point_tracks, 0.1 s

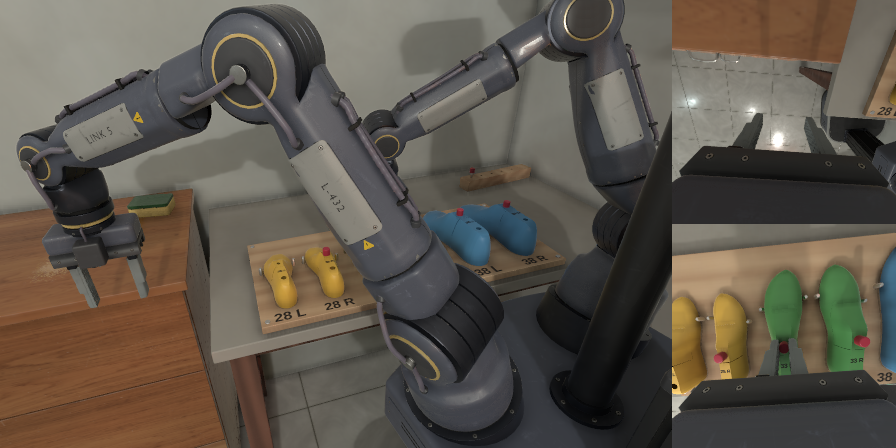R 72 19 794, -3 75 66, 96 -17 24, 13. L -335 106 592, 4 87 49, 96 -17 23, 60. Base. Camera 499, -3 -87 -49
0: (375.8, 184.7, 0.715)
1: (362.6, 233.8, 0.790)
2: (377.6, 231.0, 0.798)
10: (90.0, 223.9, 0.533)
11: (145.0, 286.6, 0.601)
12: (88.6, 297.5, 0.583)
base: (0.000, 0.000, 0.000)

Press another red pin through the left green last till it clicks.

0: (376.1, 184.8, 0.717)
1: (360.4, 234.5, 0.790)
2: (380.8, 230.6, 0.801)
10: (90.1, 223.3, 0.533)
11: (145.0, 286.1, 0.600)
12: (88.5, 297.0, 0.582)
